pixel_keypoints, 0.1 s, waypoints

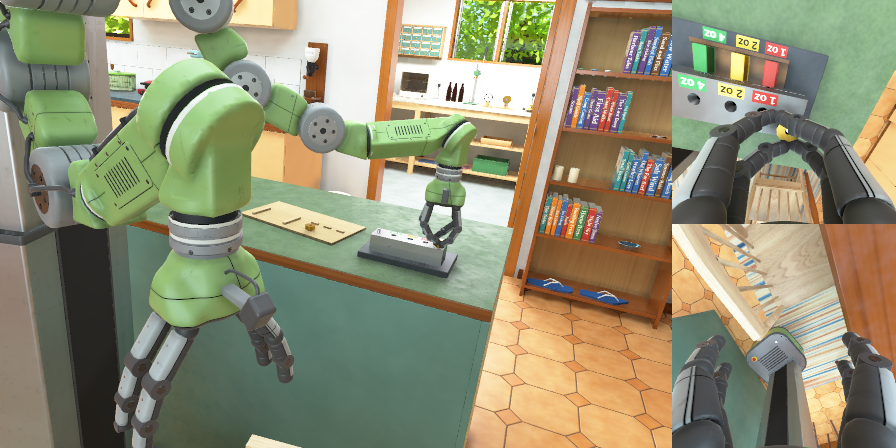R -118 159 448, -6 94 32, -72 18 -67, 126, tips 18 -74 147, 18 74 147, -18 74 147, -18 -74 147. L 245 36 1142, -9 94 33, 97 15 -18, 0, tips 19 -3 142, 18 -14 146, -18 0 141, -18 12 146. Base. Camera 474, 8 -94 -33

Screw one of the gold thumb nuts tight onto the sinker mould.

R374578500 L610451500607523497597520503t491524508i500511496m500499501r500482492 B500499500
